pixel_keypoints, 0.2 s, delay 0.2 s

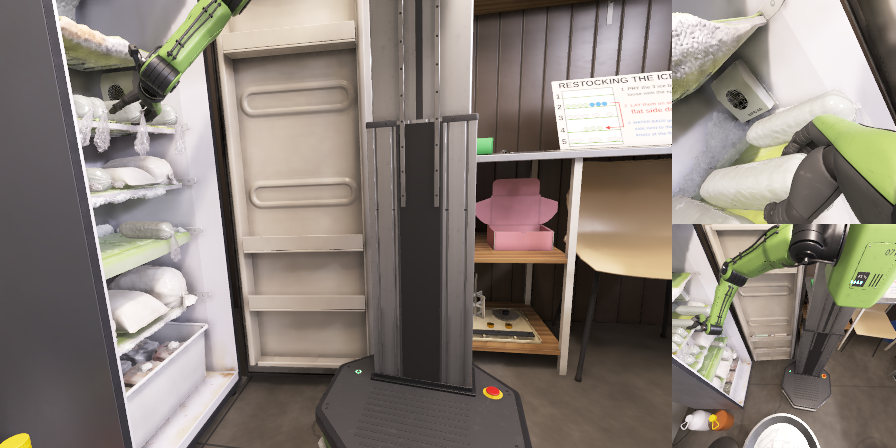R -587 -308 982, -91 39 17, 12 -16 98, 42, tips 15 16 125, 21 74 125, 4 73 125, -13 73 121. Base. Camera 882, -5 -98 -19

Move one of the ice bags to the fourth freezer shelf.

R322301500281327508292330491t501523495i499489498m500494498r500496501 B500500500
